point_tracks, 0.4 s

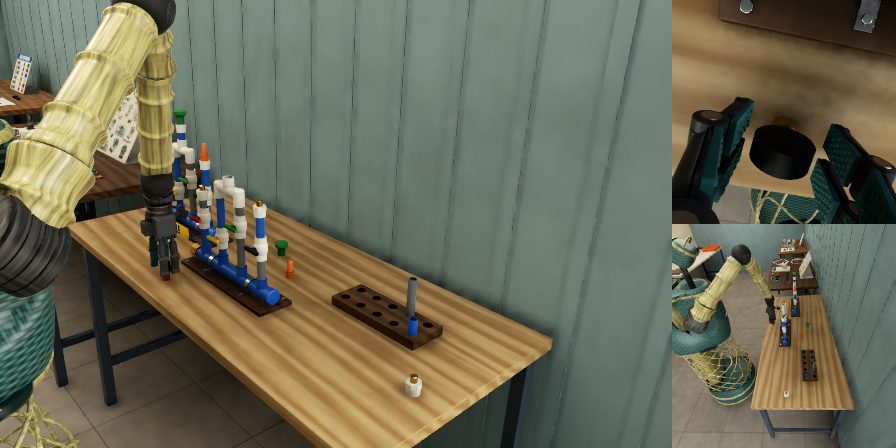R -458 106 1547, -2 93 36, 59 31 -75, 58. Base. Camera 720, 3 -93 -36
0: (159.8, 220.9, 1.503)
1: (158.6, 257.6, 1.576)
2: (169.3, 268.0, 1.518)
base: (0.000, 0.000, 0.000)

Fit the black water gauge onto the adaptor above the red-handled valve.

0: (160.0, 220.6, 1.503)
1: (162.4, 260.9, 1.556)
2: (165.6, 264.1, 1.538)
